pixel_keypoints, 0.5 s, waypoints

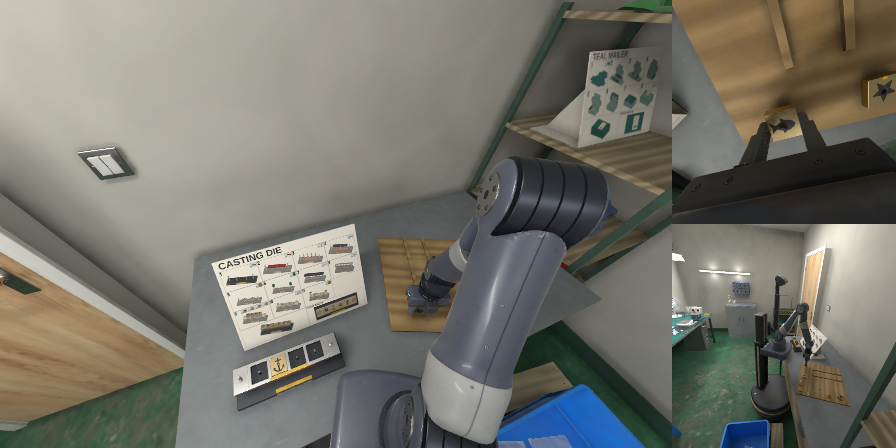R 269 279 726, 0 71 71, 100 0 -1, 42. Base. Head 9 45. Camera 765, 0 -71 -71

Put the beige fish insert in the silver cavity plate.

R561593465546627457559615484 B500500500 E500500
